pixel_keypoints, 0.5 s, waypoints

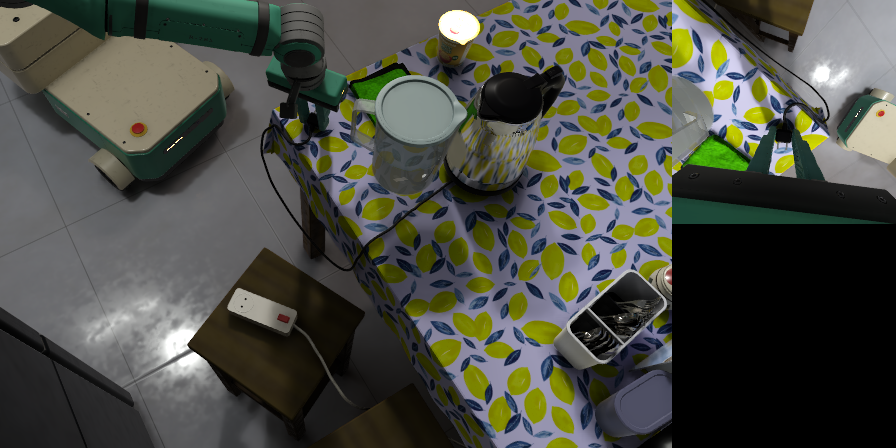R -41 -198 1154, 5 28 96, -91 -38 16, 29. Camera 1622, 2 -43 -90

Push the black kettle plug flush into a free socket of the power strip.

R456355503487353501466341500
